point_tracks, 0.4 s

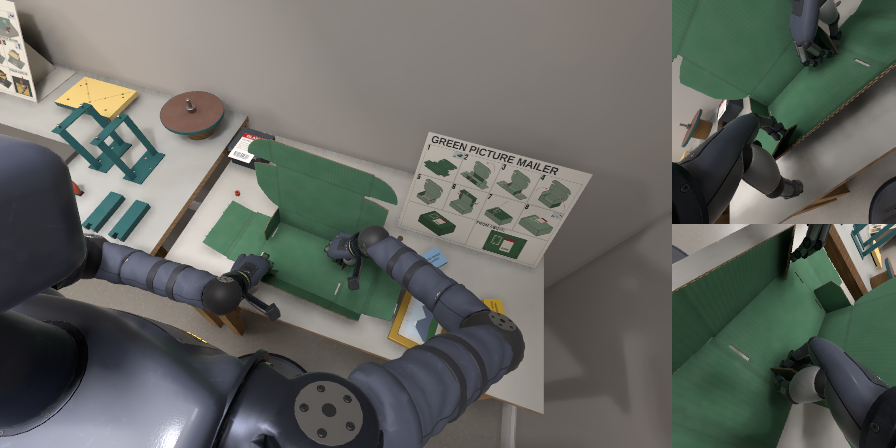R 32 111 945, 24 43 87, -90 -23 36, 12, tips 18 45 121, 21 59 126, 4 85 124, -14 101 124, -28 104 102. L -205 150 864, -20 44 87, -39 78 -49, 73, tips 15 -3 124, 24 -91 126, 7 -91 125, -10 -41 66, -22 -39 60. Base. Camera 885, 4 -52 -85
0: (336.4, 246.3, 0.841)
1: (351.4, 263.4, 0.939)
2: (341.1, 260.3, 0.951)
3: (0.018, 0.045, 0.121)
4: (0.021, 0.059, 0.126)
5: (0.004, 0.085, 0.124)
6: (-0.014, 0.101, 0.124)
7: (-0.028, 0.104, 0.102)
10: (255.9, 265.4, 0.759)
11: (247.2, 296.6, 0.841)
12: (265.1, 265.6, 0.887)
13: (0.015, -0.003, 0.124)
14: (0.024, -0.091, 0.126)
15: (0.007, -0.091, 0.125)
16: (-0.010, -0.041, 0.066)
17: (-0.022, -0.039, 0.060)
base: (0.000, 0.000, 0.000)

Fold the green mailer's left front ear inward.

0: (336.5, 248.6, 0.860)
1: (351.0, 266.3, 0.957)
2: (344.7, 264.6, 0.965)
3: (0.017, 0.060, 0.114)
4: (0.020, 0.048, 0.122)
5: (0.003, 0.094, 0.125)
6: (-0.013, 0.099, 0.125)
10: (259.2, 253.3, 0.768)
11: (250.9, 284.1, 0.852)
12: (266.9, 256.7, 0.894)
13: (0.015, -0.009, 0.124)
14: (0.024, -0.093, 0.126)
15: (0.007, -0.085, 0.125)
16: (-0.010, -0.040, 0.066)
17: (-0.021, -0.039, 0.060)
